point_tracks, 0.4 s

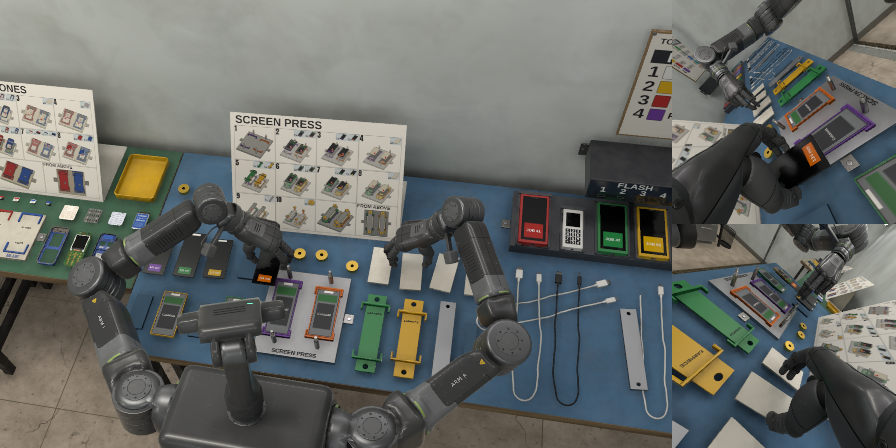R 174 89 1858, 4 57 82, -99 -8 10, 56, tips 15 12 124, 24 82 126, 6 82 125, -10 40 66, -21 39 60. L -156 86 1841, 8 55 83, -98 -11 17, 52, tips 15 -13 124, 24 -80 125, 7 -80 125, -10 -40 63, -22 -39 57. Base. Camera 1635, -6 -57 -82
0: (411.2, 232.5, 1.759)
1: (425.2, 262.5, 1.854)
2: (393.0, 259.6, 1.861)
3: (0.015, 0.012, 0.124)
4: (0.024, 0.082, 0.126)
5: (0.006, 0.082, 0.125)
6: (-0.010, 0.040, 0.066)
7: (-0.021, 0.039, 0.060)
10: (259.9, 232.4, 1.741)
11: (253.2, 258.3, 1.847)
12: (283.2, 261.9, 1.835)
13: (0.015, -0.013, 0.124)
14: (0.024, -0.080, 0.125)
15: (0.007, -0.080, 0.125)
16: (-0.010, -0.040, 0.063)
17: (-0.022, -0.039, 0.057)
base: (0.000, 0.000, 0.000)

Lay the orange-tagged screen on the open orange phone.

0: (411.1, 232.5, 1.759)
1: (425.2, 262.5, 1.854)
2: (392.9, 259.6, 1.862)
3: (0.015, 0.011, 0.124)
10: (293.4, 257.9, 1.699)
11: (288.5, 281.5, 1.806)
12: (313.0, 284.3, 1.797)
13: (0.016, -0.016, 0.124)
14: (0.024, -0.078, 0.125)
15: (0.007, -0.078, 0.125)
16: (-0.010, -0.041, 0.063)
17: (-0.021, -0.040, 0.056)
